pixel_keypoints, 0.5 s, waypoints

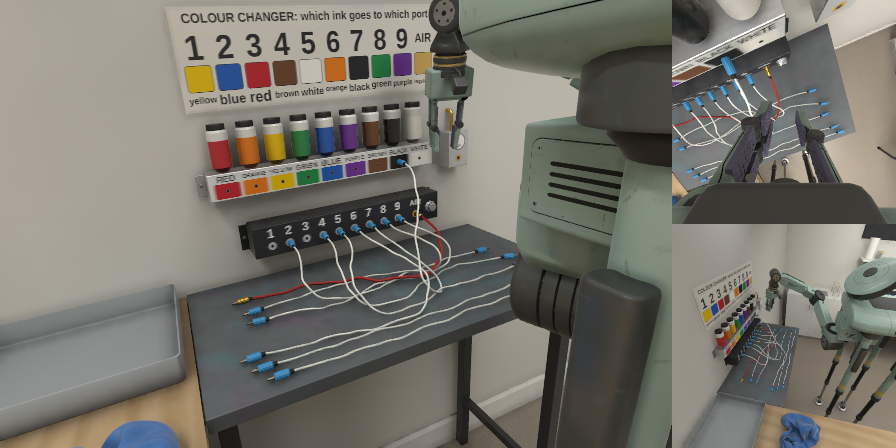R 235 -181 853, 8 87 49, 100 -8 -1, 30. Base. Camera 416, -8 -94 -33

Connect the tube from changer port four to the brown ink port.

R658311492644396500669396475 B500500500
